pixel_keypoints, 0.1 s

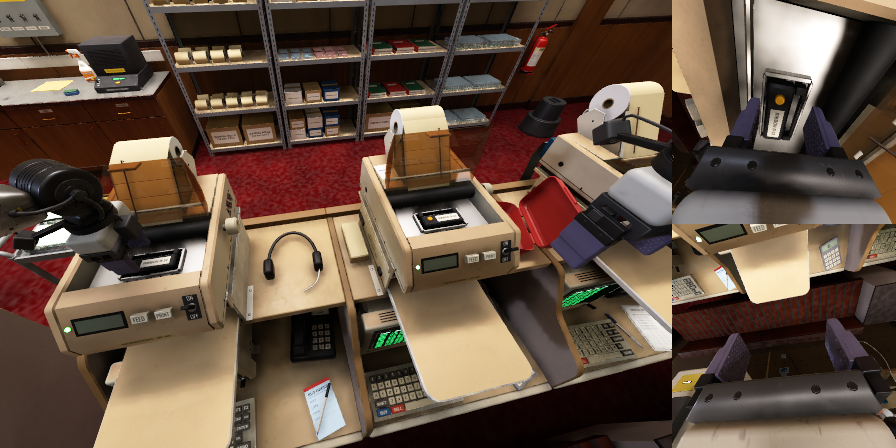R 337 25 305, 0 66 75, 98 -14 13, 94. L -408 61 491, -1 66 75, -19 -74 65, 55. Base. Camera 650, 0 -66 -75

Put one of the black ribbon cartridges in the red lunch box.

R870407500 L258494531306530525294576527
